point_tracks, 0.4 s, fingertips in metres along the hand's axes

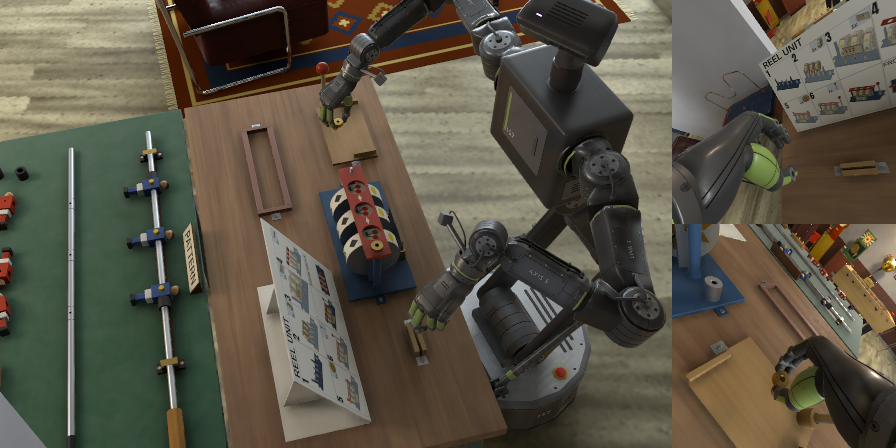R 6 -288 2141, 5 63 77, -84 45 -31, 19, tips 15 29 124, 24 63 125, 6 64 126, -10 42 56, -22 41 51. L 191 189 1530, 3 63 77, 84 -44 32, 34, tips 15 -23 124, 24 -72 125, 7 -71 126, -10 -40 66, -21 -39 60. Base. Camera 2392, -4 -63 -77
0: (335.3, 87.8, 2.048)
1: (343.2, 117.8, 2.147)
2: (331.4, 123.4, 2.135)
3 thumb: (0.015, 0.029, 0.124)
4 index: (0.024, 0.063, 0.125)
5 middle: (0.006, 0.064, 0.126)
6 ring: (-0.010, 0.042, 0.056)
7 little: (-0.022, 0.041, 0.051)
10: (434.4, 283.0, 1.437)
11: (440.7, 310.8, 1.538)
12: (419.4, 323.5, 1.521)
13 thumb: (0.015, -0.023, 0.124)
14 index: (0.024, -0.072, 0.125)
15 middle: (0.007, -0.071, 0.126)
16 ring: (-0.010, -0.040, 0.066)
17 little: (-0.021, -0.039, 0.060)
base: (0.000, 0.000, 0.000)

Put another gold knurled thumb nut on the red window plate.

0: (338.6, 83.7, 1.952)
1: (344.0, 115.9, 2.050)
2: (337.2, 120.4, 2.040)
3 thumb: (0.017, 0.042, 0.121)
4 index: (0.023, 0.056, 0.123)
5 middle: (0.006, 0.058, 0.124)
6 ring: (-0.011, 0.043, 0.056)
7 little: (-0.021, 0.041, 0.051)
10: (434.5, 283.4, 1.436)
11: (440.7, 311.0, 1.538)
12: (419.5, 323.8, 1.521)
15 middle: (0.007, -0.071, 0.125)
